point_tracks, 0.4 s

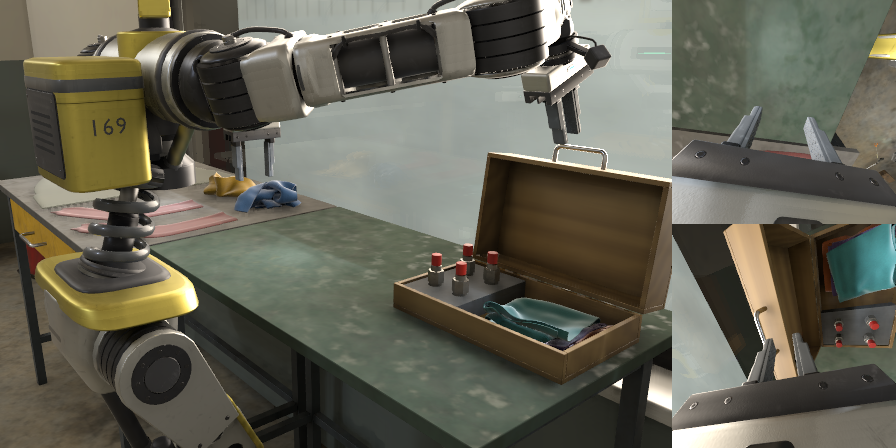R 363 -146 1005, 31 82 48, -73 53 -44, 26. L -175 -110 1368, 1 96 28, -83 17 -53, 60. Base. Camera 1207, -1 -96 -28
0: (554.3, 58.0, 0.948)
1: (573.8, 123.4, 1.015)
2: (557.3, 136.9, 0.995)
10: (250.5, 115.2, 1.334)
11: (236.4, 174.0, 1.346)
12: (269.8, 169.4, 1.389)
base: (0.000, 0.000, 0.000)

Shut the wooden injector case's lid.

0: (566.7, 75.1, 0.986)
1: (587.0, 134.4, 1.055)
2: (570.5, 149.7, 1.035)
10: (250.5, 115.3, 1.334)
11: (236.3, 174.1, 1.346)
12: (269.8, 169.6, 1.389)
